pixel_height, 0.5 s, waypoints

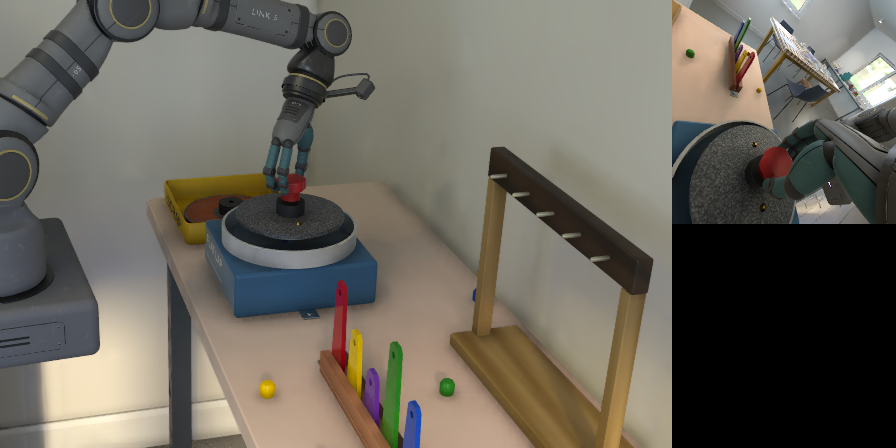R -37 583 1489, 1 100 1, -48 1 -88, 36, tips 11 15 105, 18 64 105, 3 63 105. Base. Camera 742, 2 40 92, 100 -5 0

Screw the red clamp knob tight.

R290180159500548501485t503517497i499488498m500494499 B500500500
